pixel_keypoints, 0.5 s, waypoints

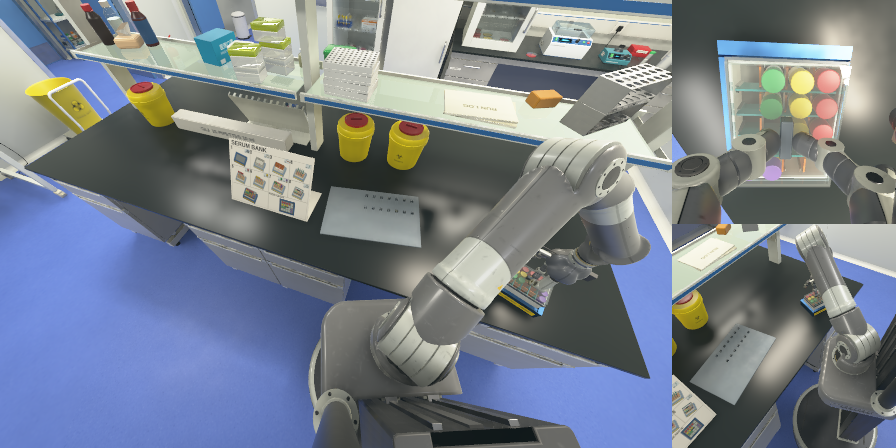R 716 198 802, 3 53 85, 67 -64 38, 9, tips 0 -15 175, 30 100 175, 0 18 178, -30 99 175. Base. Camera 891, 0 -56 -83

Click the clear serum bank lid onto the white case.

R725562502695588498700573507t500485500i500515490m500505500r500521486 B500500499
